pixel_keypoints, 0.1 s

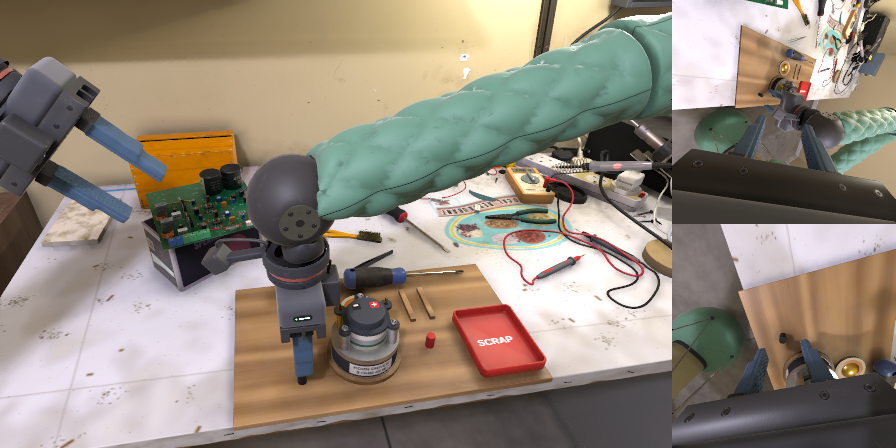R -42 150 548, 0 83 56, -16 -55 82, 46. L -197 -34 442, 69 52 50, 70 -65 -29, 50. Camera 1261, 1 -83 -56

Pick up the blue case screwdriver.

R461528466468682468463621471 L171328498
